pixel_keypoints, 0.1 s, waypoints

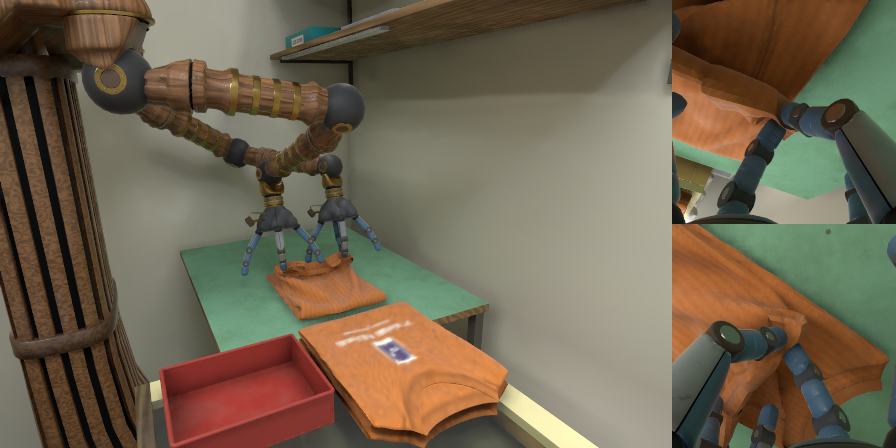R -161 125 1294, 14 99 2, -15 1 99, 1, tips 0 -10 177, 116 0 177, 0 11 178, -116 0 177. L 24 93 1380, 16 99 1, -15 1 99, 2, tips 0 9 178, 116 0 177, -1 -12 177, -116 0 177. Base. Camera 1377, -3 -96 -28

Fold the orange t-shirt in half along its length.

R440505507446562511446562504t500513492i500500499m500480487r500500499 L500490506505544503506544510t500486491i500500500m501520487r501500500 B500500500
